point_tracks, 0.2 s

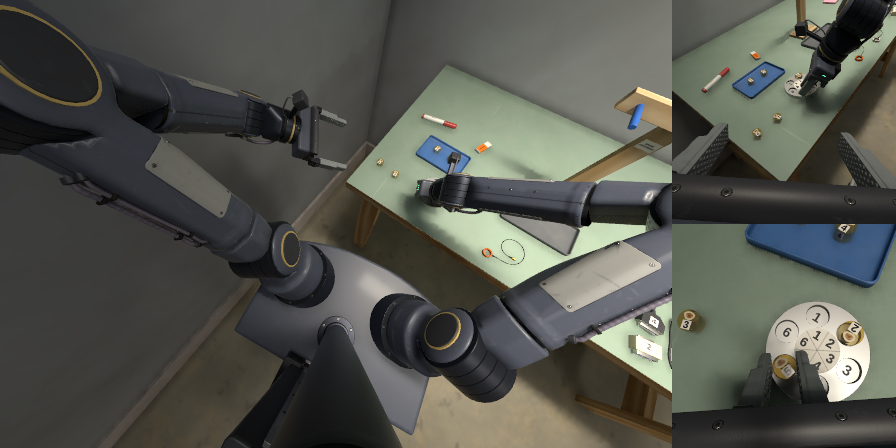R 298 -109 736, 9 -15 98, 98 17 -6, 24. L 12 -201 566, 86 9 51, -1 99 -17, 110. Camera 676, 0 -36 -93
0: (439.4, 189.9, 0.618)
1: (419.2, 188.7, 0.737)
2: (432.5, 190.8, 0.734)
10: (294.7, 129.2, 0.505)
11: (339.7, 167.9, 0.555)
12: (339.7, 120.2, 0.577)

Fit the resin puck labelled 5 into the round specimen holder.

0: (439.4, 190.1, 0.617)
1: (422.8, 189.5, 0.736)
2: (428.9, 190.4, 0.735)
10: (294.6, 129.3, 0.505)
11: (339.6, 167.9, 0.555)
12: (339.7, 120.2, 0.577)
